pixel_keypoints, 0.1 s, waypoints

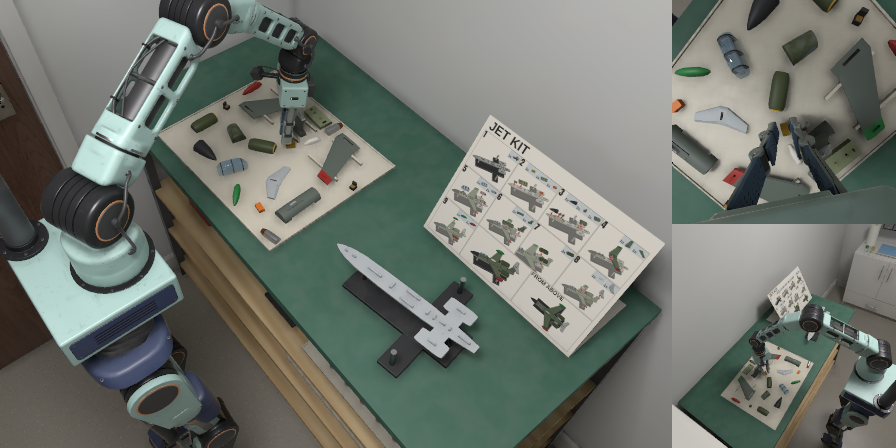R -124 -227 1607, -15 61 78, -16 -79 59, 22. Base. Camera 1203, 0 -60 -80

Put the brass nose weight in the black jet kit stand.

R455312503451375503449357503 B500500500
